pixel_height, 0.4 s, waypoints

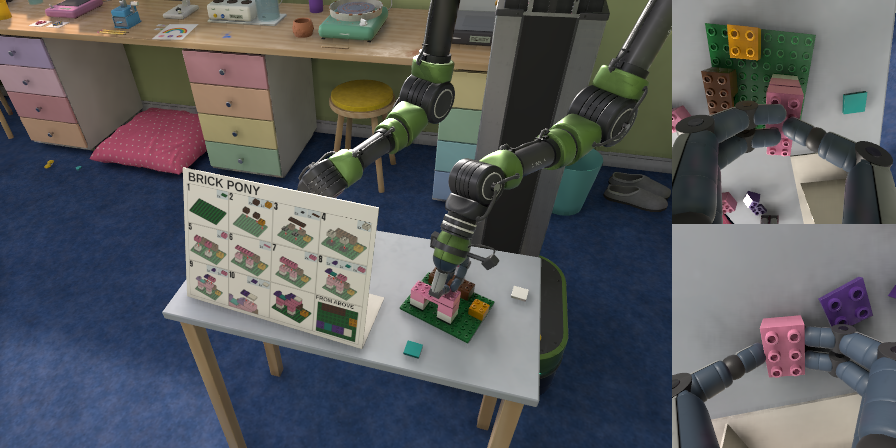R -114 843 910, 0 100 0, 84 0 -55, 27, tips 0 -22 129, 12 22 130, -12 22 131. L 182 762 683, 0 100 0, -60 0 -80, 0, tips 0 8 130, 12 -7 131, -12 -9 131. Base. Camera 848, -3 65 76, 100 5 0

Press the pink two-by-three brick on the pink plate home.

R306247005500500500485t500506497i500495499m500495498 L446294071t500494497i500505498m500505498 B500500500
